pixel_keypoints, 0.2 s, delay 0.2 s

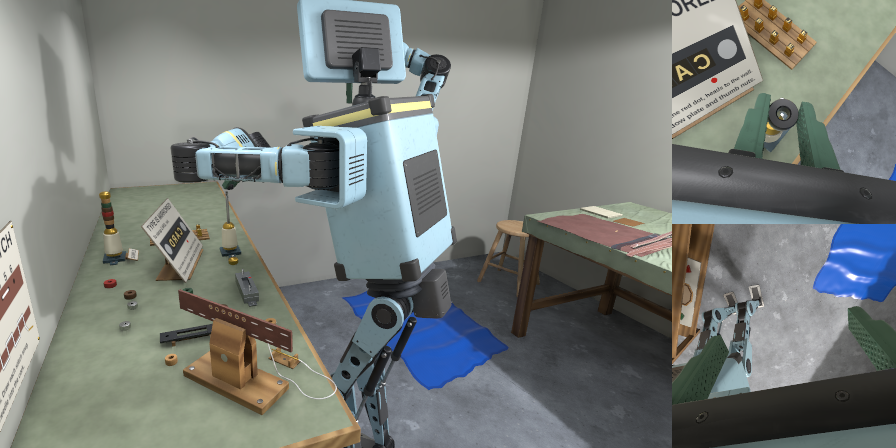R 83 -489 1668, -3 94 33, 54 -26 80, 110. L -371 -138 1477, -58 52 63, 62 -23 75, 26. Base. Camera 625, 2 -94 -33

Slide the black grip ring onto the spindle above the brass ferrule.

R521266500 L406411509395441506386443512 B500500500
